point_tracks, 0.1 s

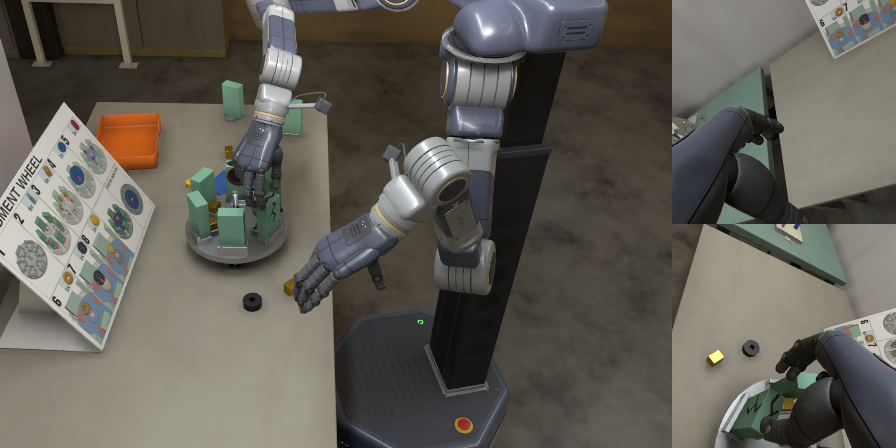R -134 -59 1327, 1 76 65, -42 60 -68, 49, tips 15 14 124, 24 79 126, 6 78 126, -10 40 66, -22 39 60. L 8 94 998, -4 76 65, 98 -11 19, 96, tips 15 12 123, 21 -106 124, 4 -106 125, -13 -107 122, -28 -104 102. Base. Camera 987, 4 -76 -64
0: (260.5, 140.4, 1.248)
1: (274.3, 182.3, 1.350)
2: (256.8, 202.6, 1.303)
3: (0.015, 0.014, 0.124)
4: (0.024, 0.079, 0.126)
5: (0.006, 0.078, 0.126)
6: (-0.010, 0.040, 0.066)
7: (-0.022, 0.039, 0.060)
10: (344.2, 224.6, 0.921)
11: (378.7, 282.2, 1.009)
12: (301.2, 292.5, 0.987)
13: (0.015, 0.012, 0.123)
14: (0.021, -0.106, 0.124)
15: (0.004, -0.106, 0.125)
16: (-0.013, -0.107, 0.122)
17: (-0.028, -0.104, 0.102)
base: (0.000, 0.000, 0.000)

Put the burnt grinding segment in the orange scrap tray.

0: (250.0, 119.9, 1.273)
1: (260.6, 162.6, 1.375)
2: (249.0, 181.3, 1.329)
3: (0.015, 0.019, 0.124)
4: (0.024, 0.075, 0.125)
5: (0.006, 0.075, 0.125)
6: (-0.010, 0.040, 0.065)
7: (-0.021, 0.039, 0.059)
10: (344.2, 224.4, 0.920)
11: (378.8, 282.1, 1.009)
12: (301.2, 292.4, 0.987)
